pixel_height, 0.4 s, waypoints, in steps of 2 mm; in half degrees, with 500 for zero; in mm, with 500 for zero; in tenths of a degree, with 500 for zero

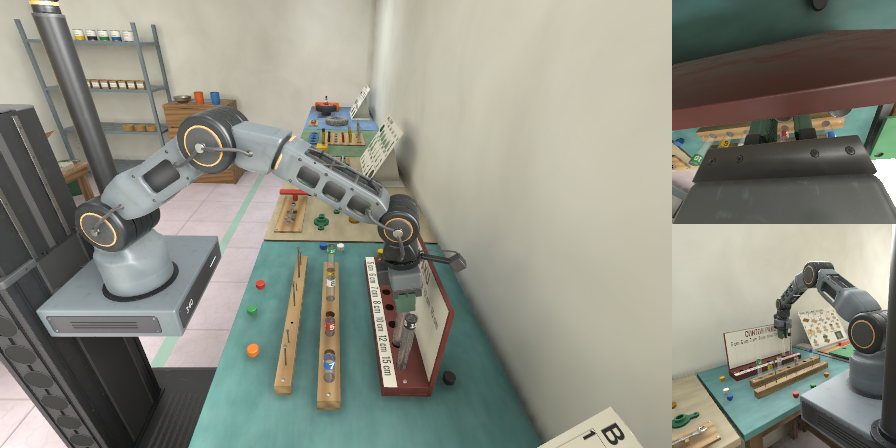R 148 448 477, 17 99 0, 1 0 -100, 21. Base. Camera 1388, 1 50 87, 100 -2 0

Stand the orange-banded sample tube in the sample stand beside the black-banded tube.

R403303465500500500496
